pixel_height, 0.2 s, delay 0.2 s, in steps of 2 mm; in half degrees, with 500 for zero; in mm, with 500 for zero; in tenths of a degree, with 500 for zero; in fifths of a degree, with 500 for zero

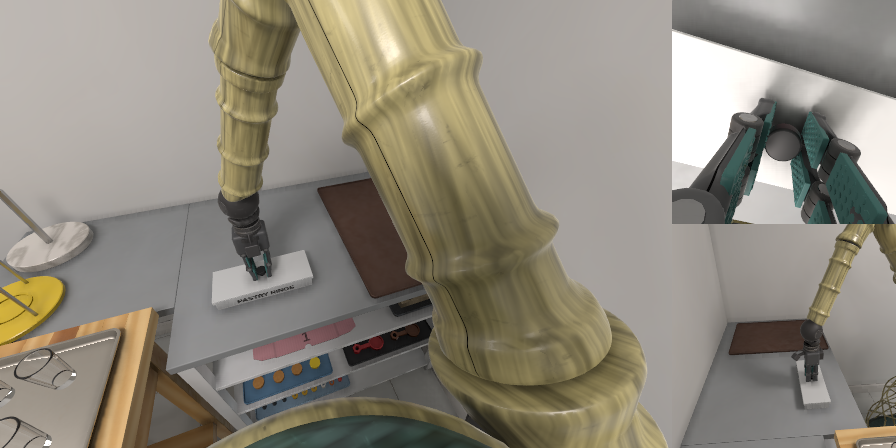R -211 573 470, 3 100 -3, 95 -1 32, 26. Base. Head -24 41. Camera 1479, 0 66 75, 100 0 0

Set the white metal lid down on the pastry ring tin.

R260269450500500500488 B500500500
